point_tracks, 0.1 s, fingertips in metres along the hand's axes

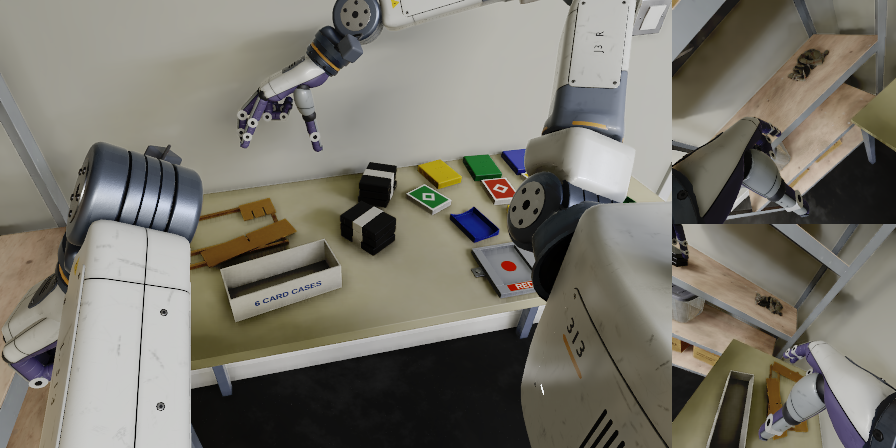R -89 -134 733, -11 85 51, -99 -6 -11, 96, tips 15 -12 123, 23 106 124, 6 106 125, -10 40 67, -22 39 60. L -234 132 441, 4 78 63, 100 -4 -1, 72, tips 15 12 123, 15 -105 124, 6 -44 74, -10 -40 66, -22 -39 60. Base. Camera 671, -3 -78 -63
0: (283.9, 65.3, 0.671)
1: (315.8, 143.6, 0.739)
2: (244.5, 138.2, 0.726)
3 thumb: (0.015, -0.012, 0.123)
4 index: (0.023, 0.106, 0.124)
5 middle: (0.006, 0.106, 0.125)
6 ring: (-0.010, 0.040, 0.067)
7 little: (-0.022, 0.039, 0.060)
10: (42.8, 271.0, 0.366)
11: (143.7, 355.4, 0.441)
12: (50.9, 358.8, 0.442)
13 thumb: (0.015, 0.012, 0.123)
14 index: (0.015, -0.105, 0.124)
15 middle: (0.006, -0.044, 0.074)
16 ring: (-0.010, -0.040, 0.066)
17 little: (-0.022, -0.039, 0.060)
base: (0.000, 0.000, 0.000)

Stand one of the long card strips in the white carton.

0: (273.2, 66.1, 0.672)
1: (294.7, 150.4, 0.729)
2: (222.5, 135.1, 0.707)
7 little: (-0.021, 0.039, 0.059)
10: (42.8, 270.7, 0.366)
11: (143.6, 355.2, 0.441)
12: (50.9, 358.6, 0.442)
14 index: (0.015, -0.106, 0.124)
15 middle: (0.006, -0.044, 0.075)
16 ring: (-0.010, -0.040, 0.067)
17 little: (-0.021, -0.039, 0.060)
